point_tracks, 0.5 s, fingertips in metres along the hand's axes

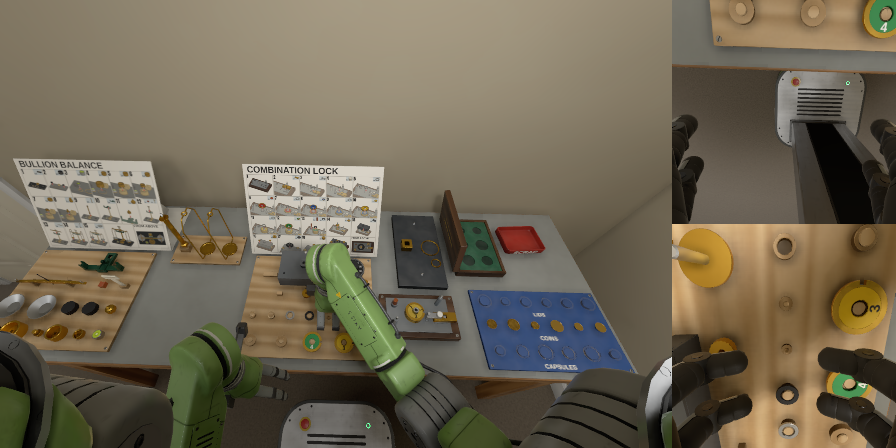R -17 231 751, -1 61 80, -3 80 -61, 46, tips 18 -32 130, 18 31 131, -18 31 131, -18 -32 131. L -183 343 590, 0 61 79, 100 2 -2, 126, tips 18 74 147, 18 -74 147, -18 -74 147, -18 74 147. Base. Camera 797, 0 -61 -79
0: (328.3, 289.7, 0.656)
1: (329.1, 296.3, 0.771)
2: (328.0, 320.4, 0.731)
3 thumb: (0.018, -0.032, 0.130)
4 index: (0.018, 0.031, 0.131)
5 middle: (-0.018, 0.031, 0.131)
6 ring: (-0.018, -0.032, 0.131)
10: (232.4, 373.9, 0.495)
11: (283.2, 385.0, 0.588)
12: (214.9, 383.0, 0.591)
13 thumb: (0.018, 0.074, 0.147)
14 index: (0.018, -0.074, 0.147)
15 middle: (-0.018, -0.074, 0.147)
16 ring: (-0.018, 0.074, 0.147)
base: (0.000, 0.000, 0.000)

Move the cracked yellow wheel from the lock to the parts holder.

0: (381.3, 284.8, 0.637)
1: (374.6, 292.6, 0.752)
2: (376.0, 317.0, 0.712)
3 thumb: (0.018, -0.031, 0.130)
10: (232.4, 373.9, 0.494)
11: (283.1, 385.0, 0.588)
12: (214.9, 383.1, 0.591)
